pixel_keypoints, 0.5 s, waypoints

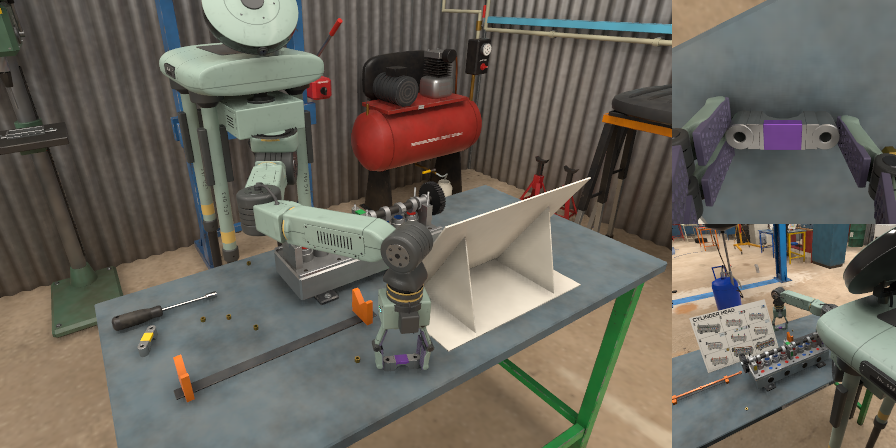R 124 254 854, 3 89 46, -99 7 -8, 70. Base. Camera 652, -3 -88 -47

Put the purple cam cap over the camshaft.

R529500483551590466507580501 B500500500
